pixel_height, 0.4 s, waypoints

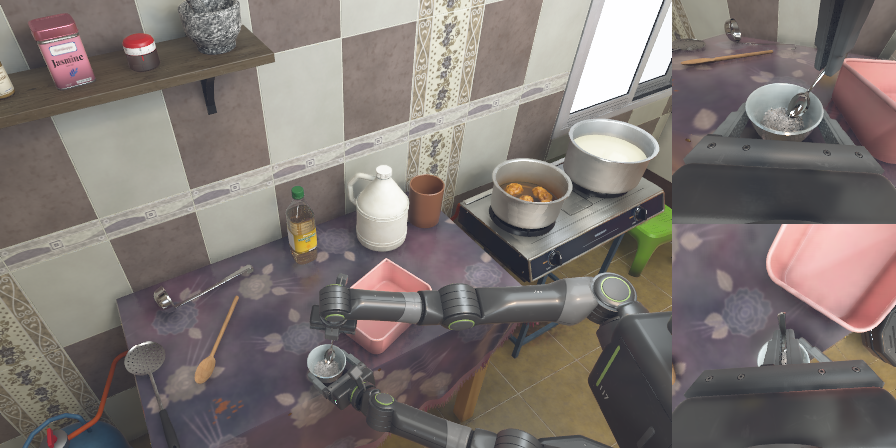R -41 1063 772, -5 95 32, 99 9 -12, 6. L -56 1126 712, -60 27 75, 78 0 63, 95. Camera 1165, -2 67 75, 100 3 0

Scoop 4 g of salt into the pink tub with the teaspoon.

R333337084484496499499 L328365039500500500492
